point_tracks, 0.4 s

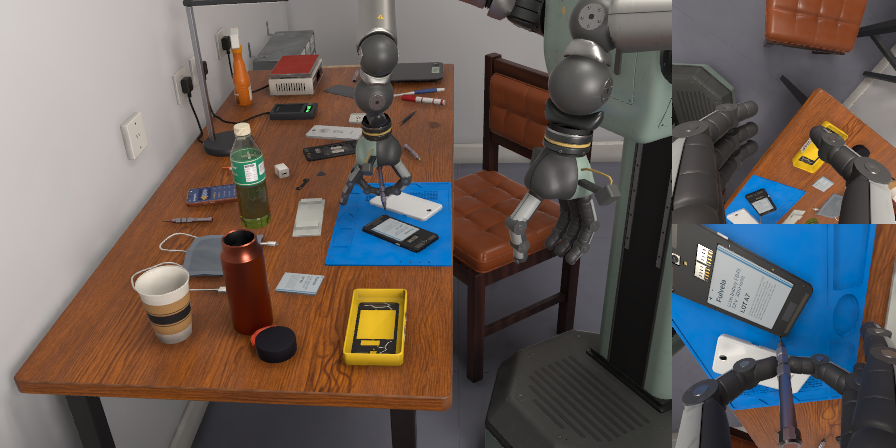R 98 -62 1525, 11 80 59, -97 -4 24, 5, tips 0 -13 129, 23 81 144, 0 10 131, -23 81 144. L 289 34 1012, -8 90 42, -91 10 -40, 52, tips 0 36 145, 23 -34 146, 0 -34 146, -23 -34 146. Base. Camera 770, -8 -87 -49
0: (377.2, 144.4, 1.454)
1: (387.5, 193.9, 1.521)
2: (375.8, 193.5, 1.528)
3: (0.000, -0.013, 0.129)
4: (0.023, 0.081, 0.144)
5: (0.000, 0.010, 0.131)
6: (-0.023, 0.081, 0.144)
10: (559.7, 167.3, 0.962)
11: (520.4, 250.6, 0.998)
12: (561.6, 244.5, 1.027)
13: (0.000, 0.036, 0.145)
14: (0.023, -0.034, 0.146)
15: (0.000, -0.034, 0.146)
16: (-0.023, -0.034, 0.146)
base: (0.000, 0.000, 0.000)

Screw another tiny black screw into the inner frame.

0: (376.8, 144.5, 1.453)
1: (385.9, 194.0, 1.521)
2: (376.6, 193.7, 1.526)
3: (0.000, 0.009, 0.112)
4: (0.023, 0.082, 0.144)
5: (0.000, -0.023, 0.098)
6: (-0.023, 0.082, 0.144)
10: (559.8, 167.4, 0.962)
11: (520.4, 250.6, 0.998)
12: (561.6, 244.6, 1.027)
15: (0.000, -0.034, 0.147)
16: (-0.023, -0.034, 0.147)
